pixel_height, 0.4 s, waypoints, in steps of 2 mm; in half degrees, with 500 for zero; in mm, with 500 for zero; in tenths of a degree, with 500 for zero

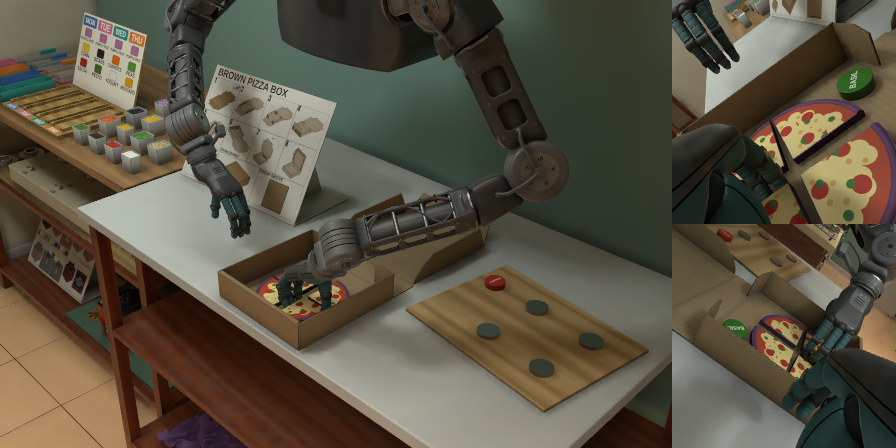R -230 845 1532, 0 100 -1, 69 -1 -72, 88, tips 15 -5 125, 21 98 125, 4 98 125, -12 99 121. L -52 916 1311, 0 100 1, 68 1 -73, 66, tips 16 -7 125, 22 -88 126, 4 -88 125, -12 -87 121. Base. Camera 1793, 0 49 87, 100 0 0

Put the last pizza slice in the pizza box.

R229220474500500500501t500500499i500500500m500500500r500500500 L310303443499500500515t500510500i500490500m500490500r500490500 B501500500
